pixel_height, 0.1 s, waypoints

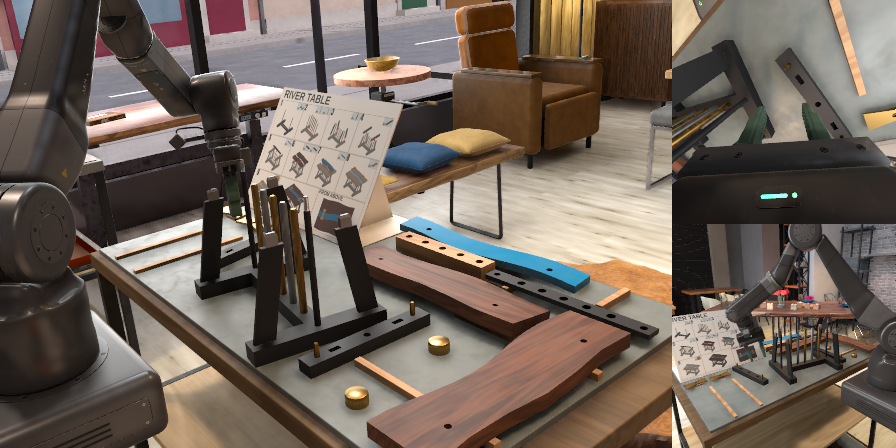R -226 415 1234, 7 97 -25, -22 26 94, 48. Base. Camera 532, -3 35 94, 100 8 0

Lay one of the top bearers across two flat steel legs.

R241213100514462512500 B500501500
